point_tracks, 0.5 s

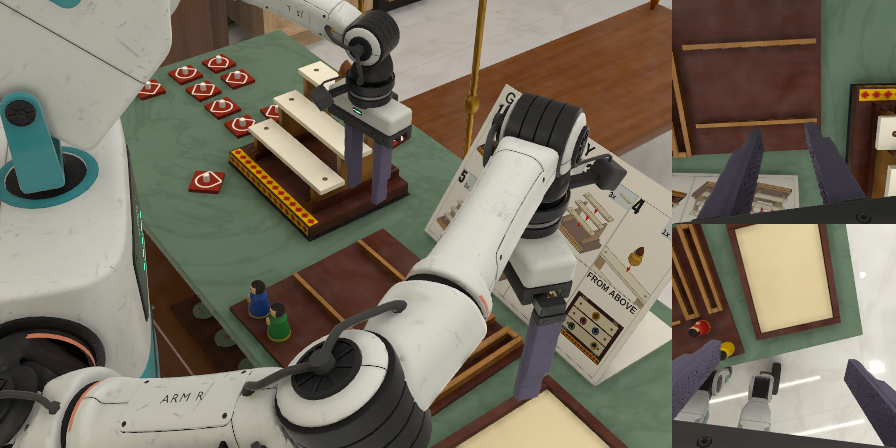R 175 119 856, 0 76 65, 23 64 -74, 128. L 48 -59 1266, 0 75 66, -68 -49 55, 44. Base. Camera 981, 0 -76 -65
0: (516.9, 252.4, 0.778)
1: (475.2, 286.7, 0.911)
2: (528.0, 390.1, 0.802)
10: (367.8, 122.1, 1.186)
11: (351.5, 176.3, 1.283)
12: (380.0, 195.1, 1.248)
base: (0.000, 0.000, 0.000)

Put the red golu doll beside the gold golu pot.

0: (517.1, 252.5, 0.778)
1: (475.3, 286.7, 0.911)
2: (528.2, 390.2, 0.802)
10: (378.7, 207.1, 1.112)
11: (360.5, 259.7, 1.207)
12: (391.2, 279.8, 1.175)
